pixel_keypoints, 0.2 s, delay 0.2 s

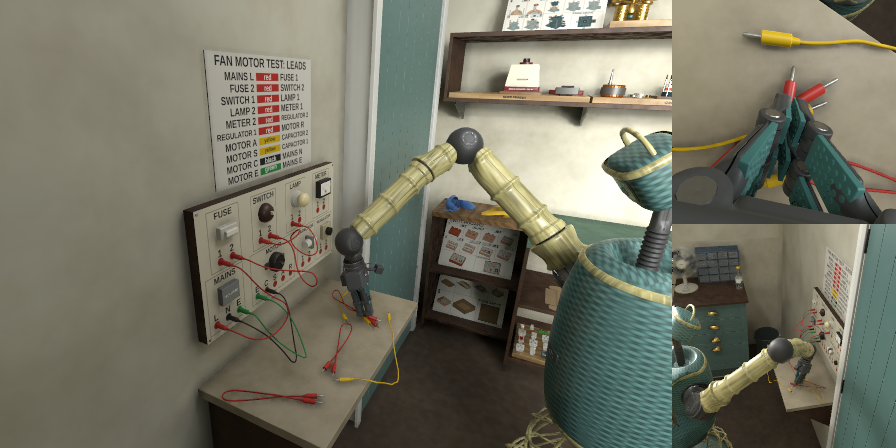R 90 271 1256, 22 94 26, -25 31 -92, 2. Base. Camera 1500, 2 -94 -34

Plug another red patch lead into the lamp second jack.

R519569496528619493527622500 B500500500
